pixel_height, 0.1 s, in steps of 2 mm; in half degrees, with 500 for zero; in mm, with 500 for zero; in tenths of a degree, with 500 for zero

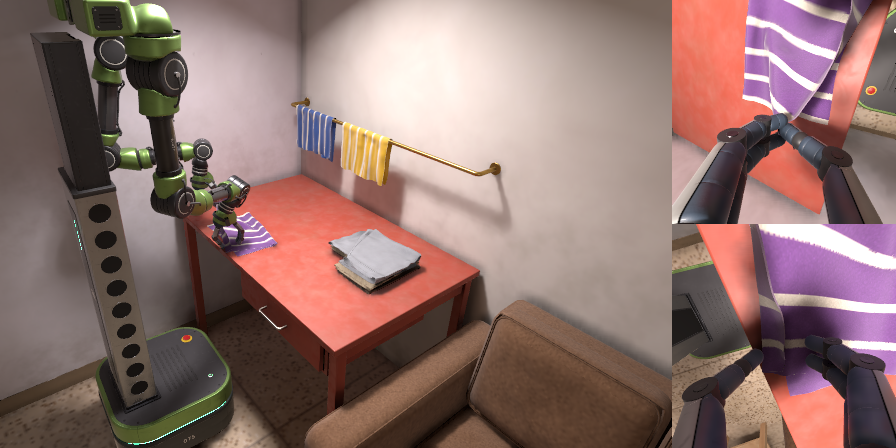R -381 943 1570, 10 99 8, 88 -13 46, 46, tips 0 -32 146, 12 31 147, -12 31 147. L -470 847 1743, 34 90 27, -70 43 -57, 0, tips 0 4 146, 12 -5 147, -12 -4 146. Base. Camera 1747, 2 47 88, 100 -4 0

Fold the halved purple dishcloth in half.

R229242401499502502498t500501500i500499500m500498500 L215200450t500475484i500520489m500519490 B500500500
